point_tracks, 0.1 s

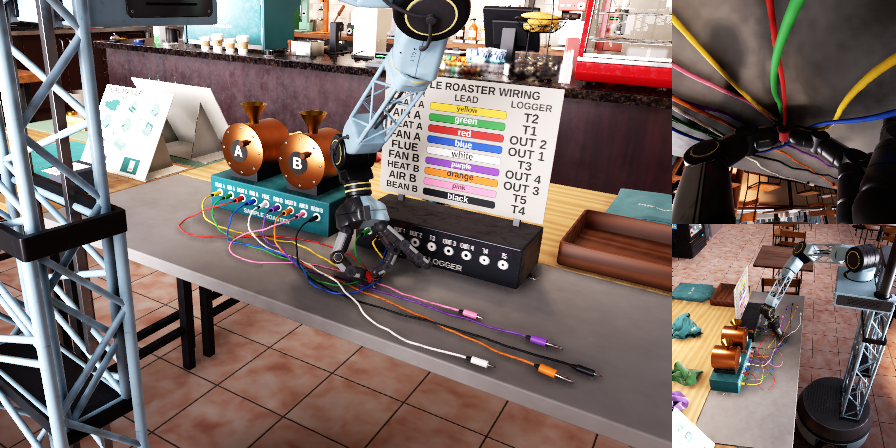R 73 114 1299, 13 99 -2, 98 -12 15, 11, tips 0 -18 158, 30 125 157, 0 16 160, -30 123 158. Base. Camera 586, 3 -93 -36
0: (361.2, 220.6, 1.302)
1: (361.2, 275.8, 1.296)
2: (375.1, 273.9, 1.301)
3: (0.000, -0.018, 0.158)
4: (0.030, 0.125, 0.157)
5: (0.000, 0.016, 0.160)
6: (-0.030, 0.123, 0.158)
base: (0.000, 0.000, 0.000)

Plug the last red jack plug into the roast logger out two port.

0: (361.2, 220.9, 1.302)
1: (361.1, 276.2, 1.297)
2: (375.2, 274.2, 1.302)
3: (0.000, -0.019, 0.158)
6: (-0.030, 0.125, 0.157)
